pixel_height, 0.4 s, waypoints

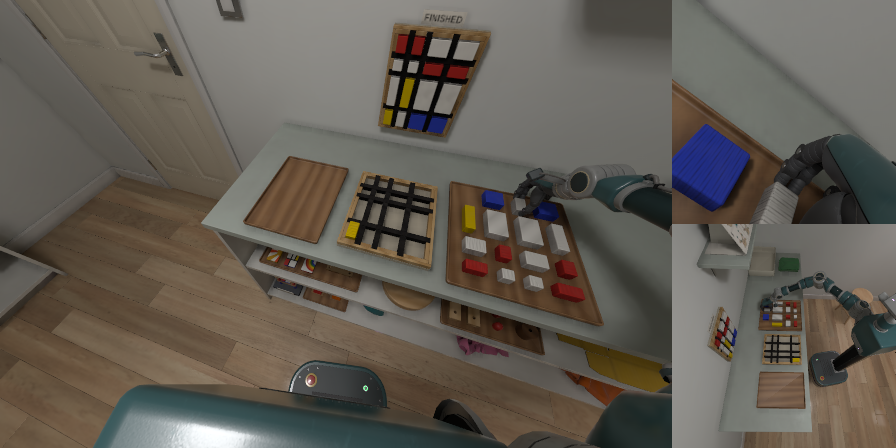R 564 524 447, 0 100 0, 31 -1 95, 49, tips 15 15 124, 23 78 125, 6 78 125, -10 40 64, -21 40 58. Base. Camera 556, 0 81 58, 100 0 0

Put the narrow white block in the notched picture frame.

R522201041500500500484t501517497i500490499m500491498r500500496l501501497
